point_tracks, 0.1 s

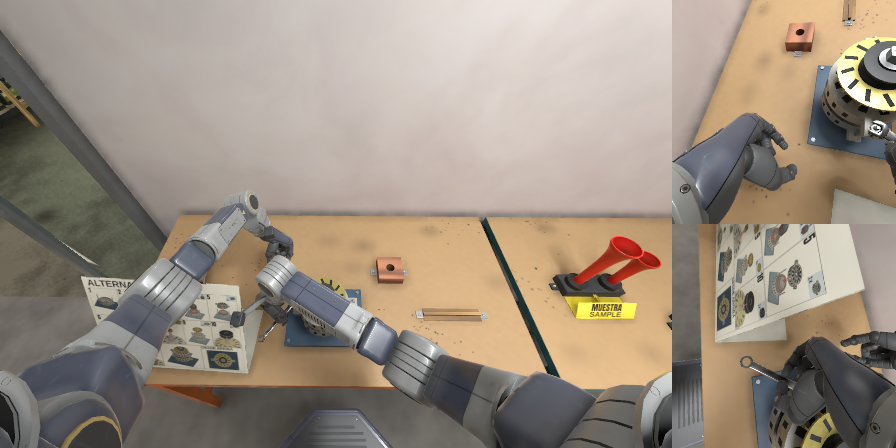R -153 258 721, 27 80 53, -70 -21 68, 1, tips 18 34 107, 19 54 108, 7 45 63, -10 43 56, -22 42 51. L -179 127 839, -15 91 39, -75 15 -64, 14, tips 15 -26 124, 15 -68 125, 7 -43 74, -10 -41 66, -22 -39 59. Base. Head 0 50. Camera 838, 0 -64 -77
0: (259.5, 288.7, 0.657)
1: (280.3, 320.5, 0.714)
2: (275.9, 317.0, 0.728)
3: (0.018, 0.034, 0.107)
4: (0.019, 0.054, 0.108)
5: (0.007, 0.045, 0.063)
6: (-0.010, 0.043, 0.056)
7: (-0.022, 0.042, 0.051)
10: (280.7, 229.3, 0.792)
11: (273.0, 265.1, 0.828)
12: (282.7, 262.4, 0.850)
13: (0.015, -0.026, 0.124)
14: (0.015, -0.068, 0.125)
15: (0.007, -0.043, 0.074)
16: (-0.010, -0.041, 0.066)
17: (-0.022, -0.039, 0.059)
base: (0.000, 0.000, 0.000)
head: (0.001, 0.872)

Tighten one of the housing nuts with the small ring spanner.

0: (259.3, 288.0, 0.658)
1: (279.8, 319.8, 0.715)
2: (275.7, 316.4, 0.728)
3: (0.019, 0.042, 0.103)
4: (0.019, 0.050, 0.106)
5: (0.007, 0.045, 0.064)
10: (280.7, 229.3, 0.792)
11: (273.0, 265.1, 0.829)
12: (282.6, 262.4, 0.850)
13: (0.015, -0.026, 0.125)
14: (0.015, -0.067, 0.125)
15: (0.006, -0.043, 0.074)
16: (-0.010, -0.041, 0.065)
17: (-0.021, -0.039, 0.060)
base: (0.000, 0.000, 0.001)
